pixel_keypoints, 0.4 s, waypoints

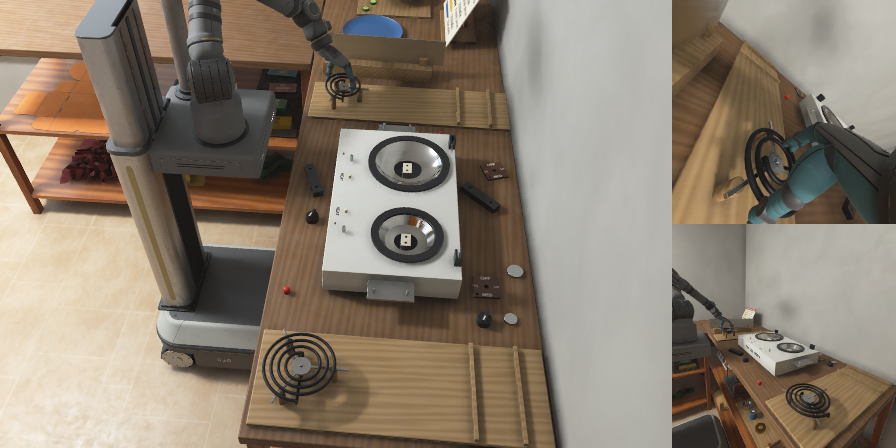R 14 -411 1810, 4 72 69, 77 42 -48, 81, tips 13 -9 103, 17 84 106, 4 87 105. Base. Camera 1140, 0 -67 -74

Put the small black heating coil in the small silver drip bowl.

R500232509491285505517297501t501498500i500501500m500503500 B500500500
